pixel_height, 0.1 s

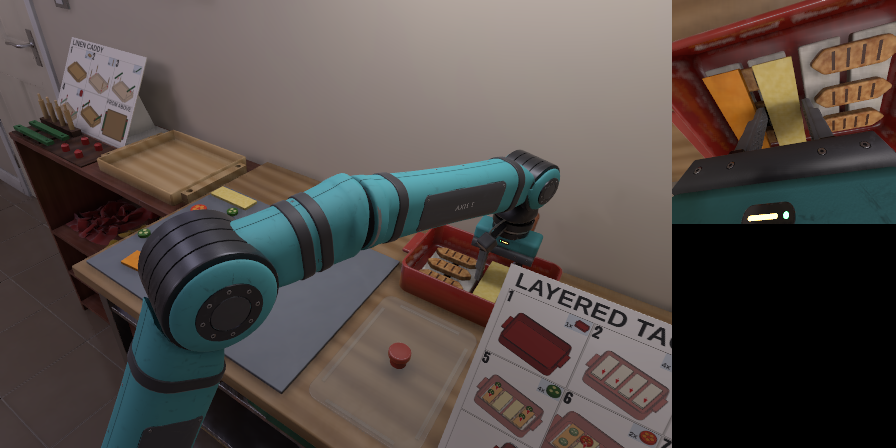R 332 575 652, 0 100 0, -83 0 56, 49. Camera 620, 2 57 82, 100 -3 0

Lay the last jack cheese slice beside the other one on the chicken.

R494274055500500500500
